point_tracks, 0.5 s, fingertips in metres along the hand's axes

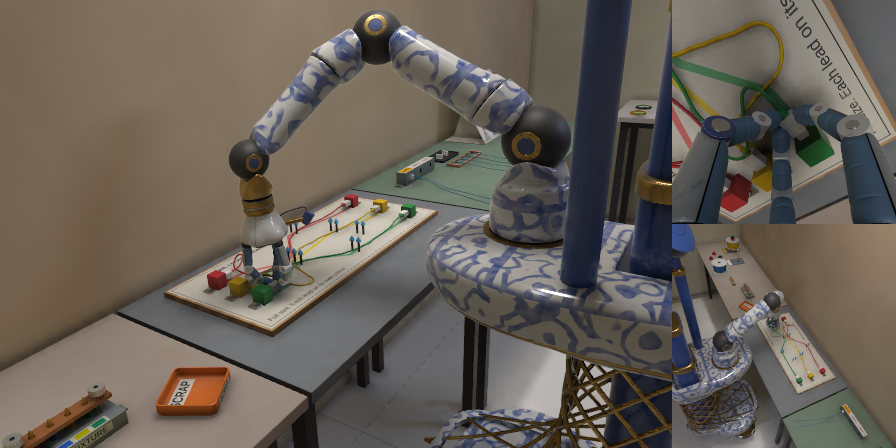R -124 113 1113, 14 92 37, -25 39 -89, 11, tips 0 -11 145, 16 10 146, -10 3 144. Base. Camera 547, -6 -93 -37
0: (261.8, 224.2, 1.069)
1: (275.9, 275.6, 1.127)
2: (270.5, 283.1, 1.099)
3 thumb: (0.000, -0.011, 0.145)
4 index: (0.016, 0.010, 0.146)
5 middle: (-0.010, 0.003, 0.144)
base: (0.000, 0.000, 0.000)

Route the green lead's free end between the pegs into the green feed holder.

0: (259.0, 226.1, 1.063)
1: (272.2, 279.0, 1.116)
2: (268.7, 283.9, 1.098)
3 thumb: (0.000, -0.003, 0.141)
4 index: (0.003, 0.001, 0.140)
5 middle: (-0.002, 0.002, 0.140)
